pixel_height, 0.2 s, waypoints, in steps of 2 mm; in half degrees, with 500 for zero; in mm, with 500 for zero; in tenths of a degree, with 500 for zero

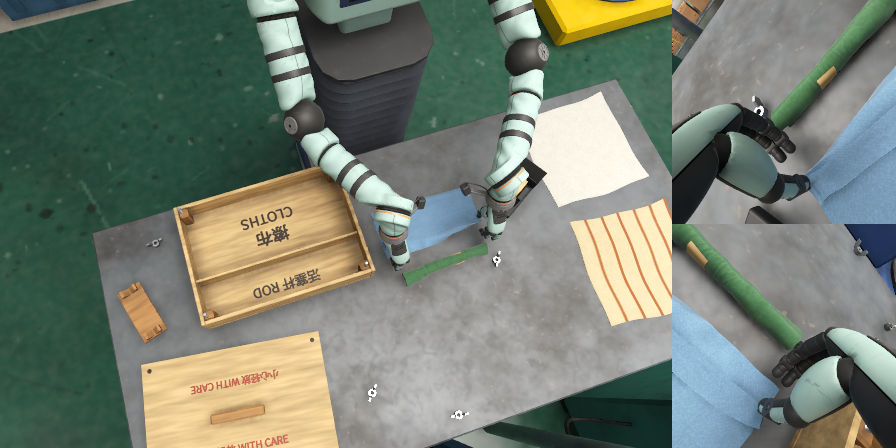R 155 1203 324, -9 95 29, 29 31 -90, 24, tips 13 21 104, 18 57 105, 3 58 105. L 378 1203 396, -9 95 29, -30 -31 90, 25, tips 12 -20 105, 18 -58 105, 4 -58 105. Base. Camera 2091, 1 95 31, 100 -1 0

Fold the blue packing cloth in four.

R393247444487500495501t500500500i500499500m500500500 L480220444486502496501t500500500i500500500m500500500 B500500500
